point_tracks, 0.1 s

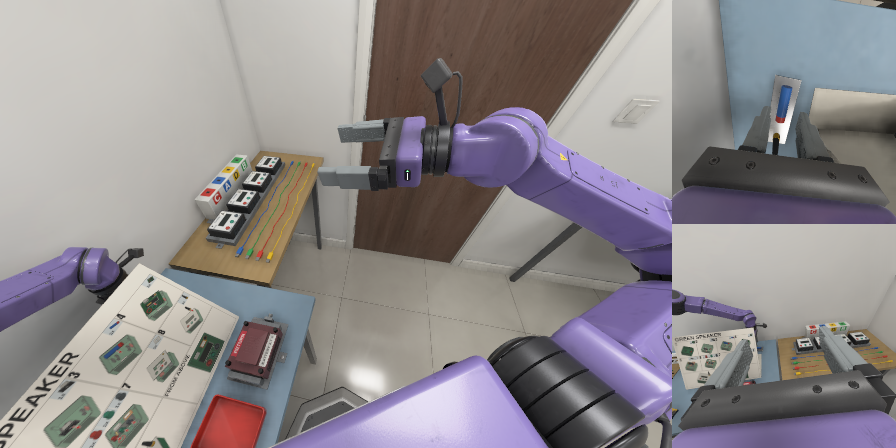R 3 -109 346, -93 -8 35, 27 -80 53, 94. L -538 230 636, 0 67 74, 97 19 -18, 37. Base. Head -19 48. Camera 696, 0 -67 -74
0: (419.8, 150.0, 0.304)
1: (326.3, 178.0, 0.316)
2: (346.2, 131.1, 0.377)
10: (114.7, 284.3, 0.547)
11: (153.9, 306.5, 0.631)
12: (137.6, 301.5, 0.641)
base: (0.000, 0.000, 0.000)
head: (-0.332, 0.837)

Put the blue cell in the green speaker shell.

0: (419.9, 150.0, 0.304)
1: (326.3, 178.0, 0.316)
2: (346.3, 131.1, 0.377)
10: (116.0, 285.1, 0.550)
11: (154.8, 307.1, 0.634)
12: (138.6, 302.0, 0.644)
base: (0.000, 0.000, 0.001)
